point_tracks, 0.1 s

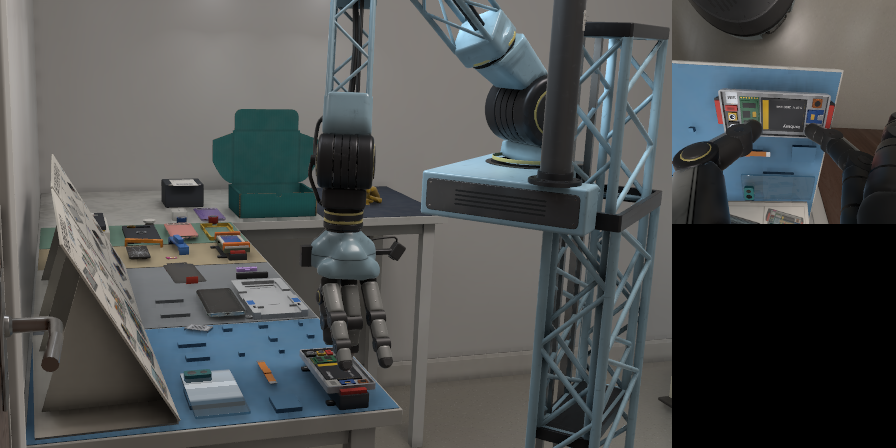R 4 179 1351, -4 98 20, 30 20 -93, 53, tips 0 -40 176, 30 123 158, 0 37 178, -30 124 157. Base. Camera 1336, 3 -98 -21
0: (340.6, 263.4, 1.327)
1: (330.7, 331.4, 1.385)
2: (345.0, 346.9, 1.317)
3: (0.000, -0.040, 0.176)
4: (0.030, 0.123, 0.158)
5: (0.000, 0.037, 0.178)
6: (-0.030, 0.124, 0.157)
base: (0.000, 0.000, 0.000)

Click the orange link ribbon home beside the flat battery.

0: (319.8, 265.5, 1.340)
1: (309.5, 331.1, 1.406)
2: (325.6, 350.0, 1.322)
3: (0.000, -0.049, 0.176)
4: (0.030, 0.124, 0.158)
5: (0.000, 0.047, 0.178)
